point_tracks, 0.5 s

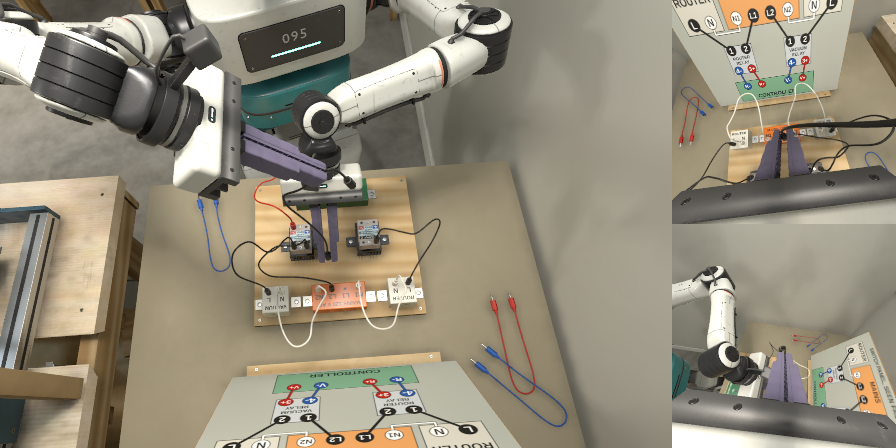R -28 -63 529, 72 23 66, 8 91 -40, 2. L -15 53 775, 6 83 55, -100 7 -1, 11. Base. Camera 930, -2 -40 -91
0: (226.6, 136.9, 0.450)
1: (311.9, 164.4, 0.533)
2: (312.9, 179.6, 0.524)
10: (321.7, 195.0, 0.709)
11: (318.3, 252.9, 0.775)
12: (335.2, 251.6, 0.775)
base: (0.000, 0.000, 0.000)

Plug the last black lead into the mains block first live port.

0: (264.6, 194.3, 0.533)
1: (333.5, 211.1, 0.615)
2: (334.6, 223.8, 0.607)
10: (340.4, 228.4, 0.784)
11: (338.6, 278.6, 0.850)
12: (348.7, 277.8, 0.850)
